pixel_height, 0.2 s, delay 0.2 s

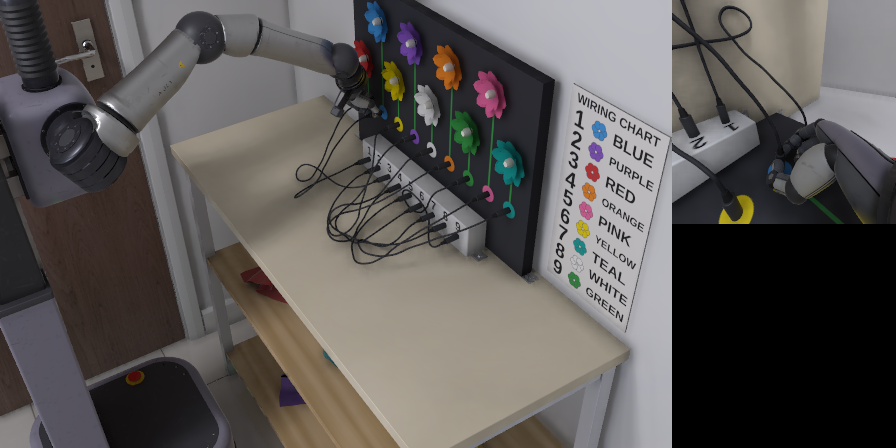R 36 891 1512, 68 73 5, -47 37 80, 2, tips 15 28 90, 15 48 92, 6 38 53, -8 37 47. Base. Camera 1013, -3 62 79, 100 6 0

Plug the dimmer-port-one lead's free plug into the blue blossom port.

R380114122500500500498t502520488i504482487m500500501r500500500
